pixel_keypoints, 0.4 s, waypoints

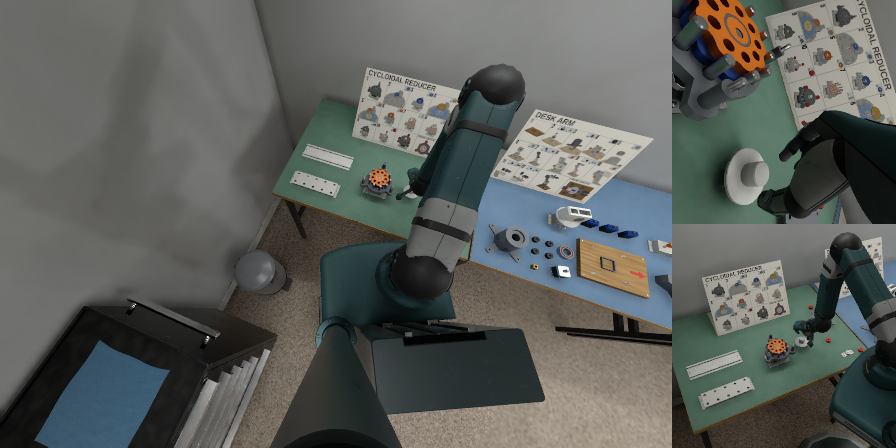R 342 -166 974, 36 32 88, -7 -93 36, 27, tips 15 18 125, 15 75 125, 6 43 74. Base. Camera 926, 0 -36 -93

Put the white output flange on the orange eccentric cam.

R572427532576454529574440528t500500500i500500500m501500500 B500500500
